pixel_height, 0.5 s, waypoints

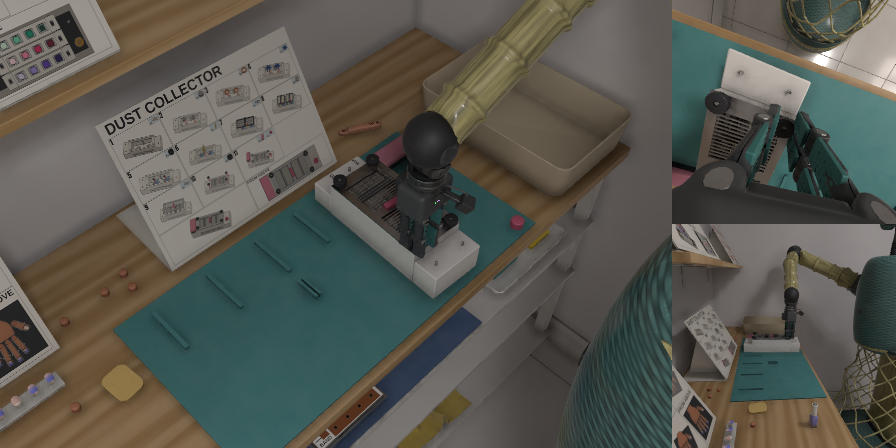R 140 1013 839, 0 100 0, -69 0 -72, 21. Base. Camera 1124, 0 76 65, 100 0 0

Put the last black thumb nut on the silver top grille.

R418238108500620500494 B500500500
